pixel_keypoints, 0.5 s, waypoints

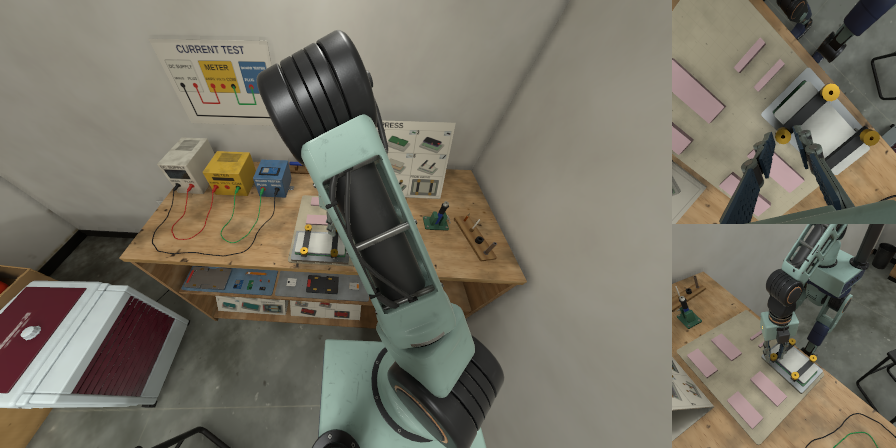R -2 8 786, 0 62 78, -55 65 -52, 34. Base. Camera 692, 0 -63 -78

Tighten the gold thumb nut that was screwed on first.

R494458474498487480491504475
